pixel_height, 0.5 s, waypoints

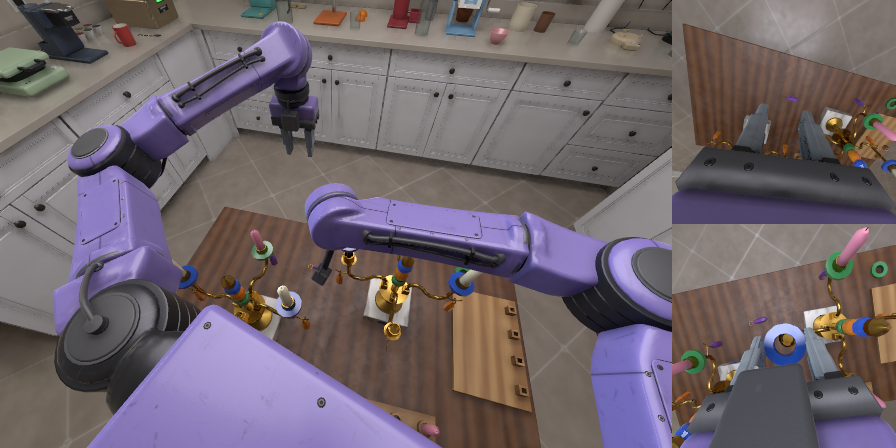R 29 475 304, 14 90 41, 96 -3 -26, 53. L -87 403 516, 0 100 0, 99 0 -17, 42. Base. Head 29 54. Camera 809, 0 81 58, 100 0 0

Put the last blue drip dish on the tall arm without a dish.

R348247290500500499490 L299147407 B500500500 E499500
